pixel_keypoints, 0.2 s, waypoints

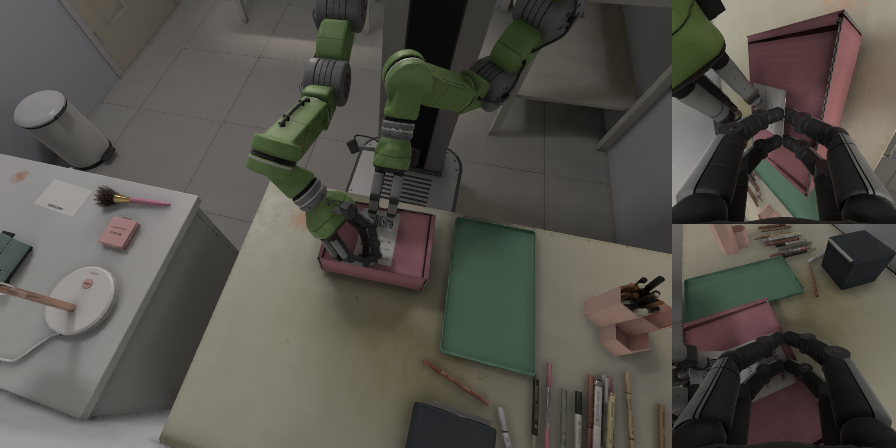R 62 59 630, 65 67 34, -59 74 -33, 0, tips 18 -6 146, 18 7 146, -18 6 145, -18 -6 146. L 94 -24 671, -13 93 34, 20 -32 93, 0, tips 18 6 147, 18 -7 147, -18 -9 146, -18 5 147. Base. Camera 691, -8 -45 -89

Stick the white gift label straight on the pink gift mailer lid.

R490484514534539516527554513t500502499i500496498m500498499r500503499 L556394500545480500545484500t500502500i500499500m500498500r500502500
